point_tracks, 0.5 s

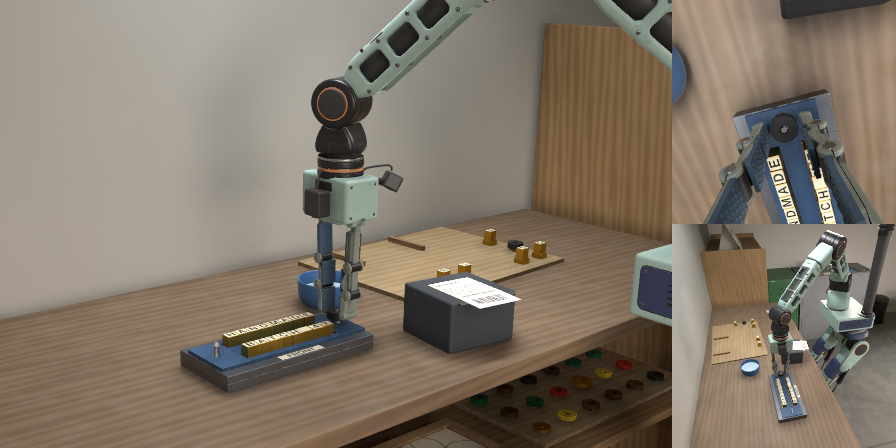R 2 107 1334, -2 97 25, 65 21 -73, 34. Base. Camera 1298, 2 -97 -25
0: (338.3, 216.2, 1.304)
1: (324.2, 293.5, 1.354)
2: (348.8, 303.6, 1.315)
base: (0.000, 0.000, 0.000)

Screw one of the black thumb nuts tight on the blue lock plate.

0: (338.2, 213.9, 1.304)
1: (317.8, 295.0, 1.337)
2: (355.4, 297.4, 1.330)
